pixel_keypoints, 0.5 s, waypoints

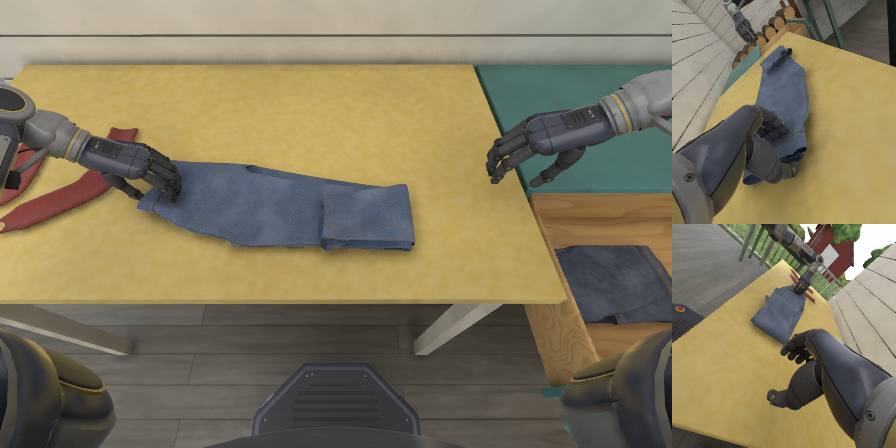R 309 -78 526, -18 51 84, -98 -13 -13, 60, tips 15 9 124, 21 84 125, 4 84 125, -13 84 122, -28 87 109. L -357 -55 615, 17 52 83, -99 9 15, 47, tips 15 -16 124, 21 -78 125, 4 -78 125, -13 -78 121, -27 -79 109. Base. Head 0 58. Camera 1313, 0 -53 -85

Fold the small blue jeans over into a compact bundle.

R736348500700436501656425500t500500500i500499500m500500500r500500500l500500500 L280395502321459496330457507t504458487i499525495m501517496r500511500l500511500 B500500500 E499500
